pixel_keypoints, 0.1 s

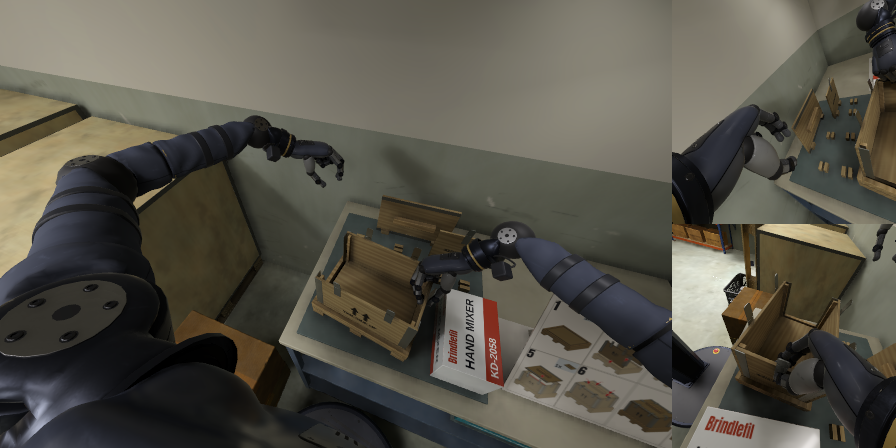R 211 176 590, -17 90 41, -88 -32 34, 4, tips 15 37 125, 24 55 126, 6 55 125, -10 43 56, -22 42 51. L -16 -125 699, 38 66 65, -89 46 5, 32, tips 14 -23 124, 23 -70 125, 7 -70 125, -10 -40 66, -21 -40 59. Base. Camera 734, 0 -67 -74

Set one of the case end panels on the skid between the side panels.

R605547503595615501582607505t500498500i500502500m500502500r500500500l501500500 L475375501484439501503424500t500500500i500500500m500500500r500500500l500500500 B500500500
